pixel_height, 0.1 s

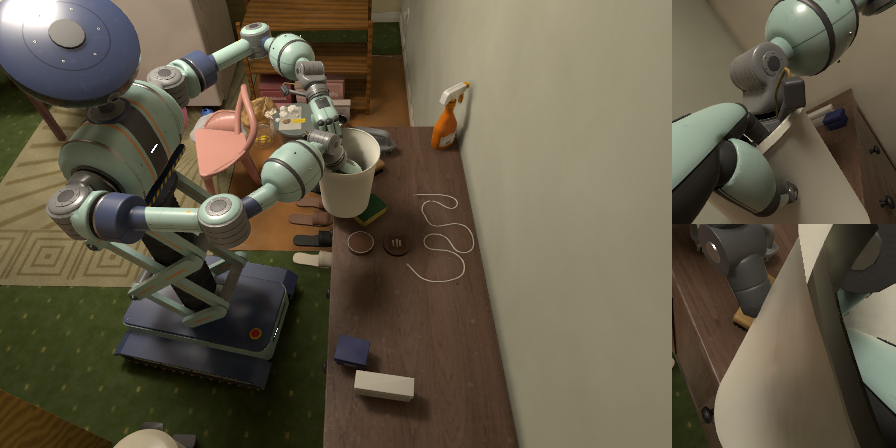R -14 944 835, -21 96 -17, 83 27 49, 70, tips 16 6 124, 21 91 126, 4 90 126, -13 85 122. L -49 833 895, 14 89 -43, -30 46 84, 0, tips 15 -40 123, 21 -57 124, 3 -50 124, -12 -50 121. Camera 1043, -2 80 60, 100 3 0

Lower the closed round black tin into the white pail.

R340190100500500500501t500499500i500501500m500501500r500501500 L326147211500500500500t499482492i500509497m502509495r500501500
